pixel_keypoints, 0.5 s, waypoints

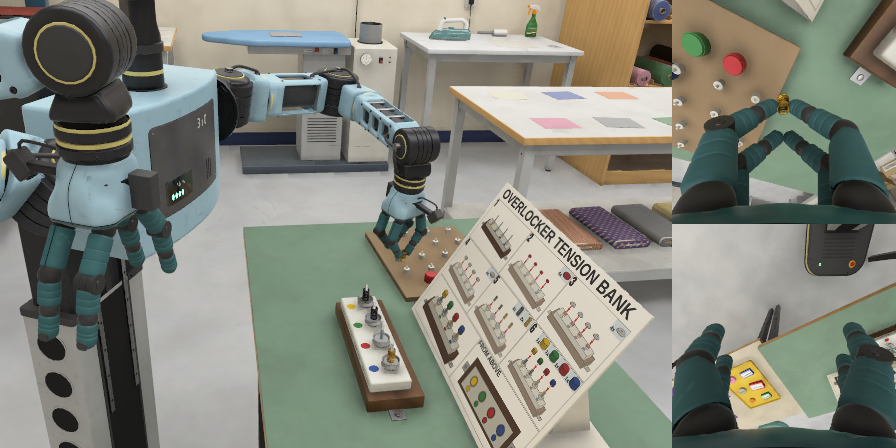R -206 61 566, -5 90 44, 28 -41 87, 112, tips 19 -66 131, 19 66 131, -19 66 131, -19 -66 131. L 122 44 1221, -10 85 52, -80 24 -55, 8, tips 18 11 131, 19 -13 131, -19 -8 130, -19 7 129. Base. Camera 660, 5 -90 -44

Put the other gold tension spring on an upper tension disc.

R263417499232657499317549499 L547495333533583348545582340t500497498i500505498m500501500r500499500 B500500500
